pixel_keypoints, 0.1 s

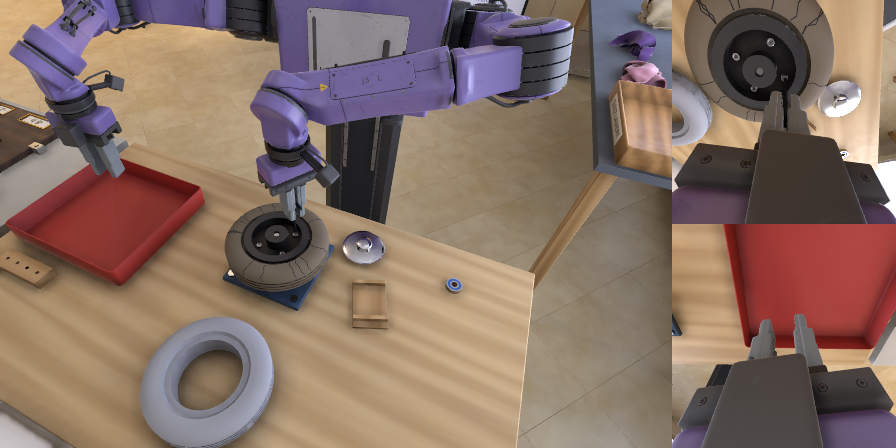R -438 -109 725, -2 68 73, -98 -17 13, 25. L -77 -27 684, -2 68 74, 82 -41 40, 8. Base. Camera 637, 2 -68 -73

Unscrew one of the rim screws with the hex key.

L450397500461478491450476509 B500500500
